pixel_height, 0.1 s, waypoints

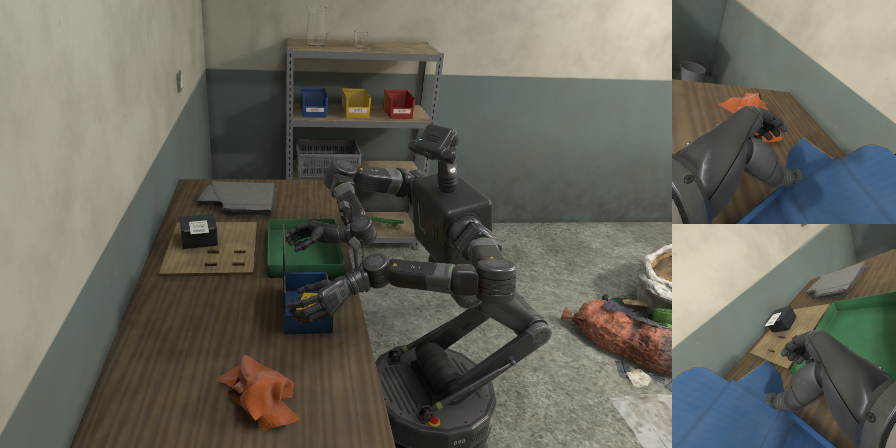R -94 817 1462, -83 37 -41, -44 0 90, 63, tips 15 8 124, 21 86 126, 4 86 125, -13 87 122, -27 89 109. L -63 817 1163, -90 38 22, 24 0 97, 64, tips 15 -7 125, 21 -86 126, 4 -86 125, -12 -87 122, -27 -89 109. Base. Camera 967, 2 46 89, 100 -4 0

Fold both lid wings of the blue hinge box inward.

R291242151500499500501t500499500i500500500m500501500r500500500 L295297150500501499499t500501500i500500500m500500500r500500500l500498500 B501500500
